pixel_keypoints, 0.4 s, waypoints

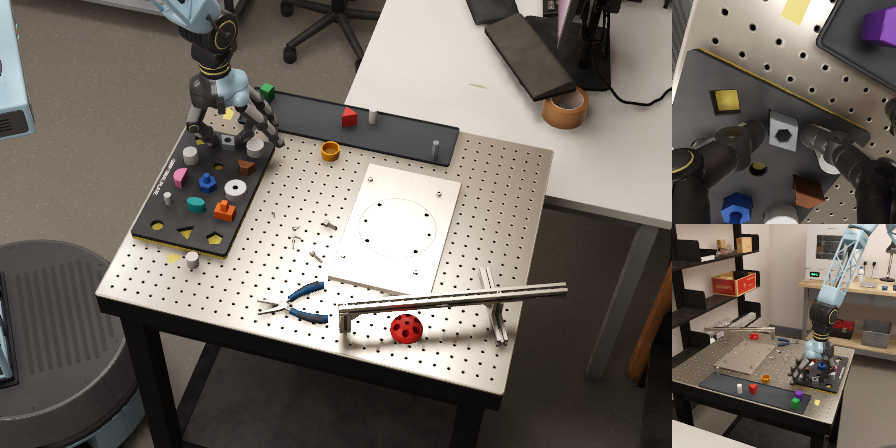R -218 -176 2058, 4 65 76, 99 -14 6, 31, tips 0 -29 175, 30 95 177, 0 25 178, -30 100 175. Base. Camera 2383, 1 -64 -76

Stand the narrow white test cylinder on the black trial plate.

R384285489379355489404350489t500500500i500530480m500500501r500525482 B500500500
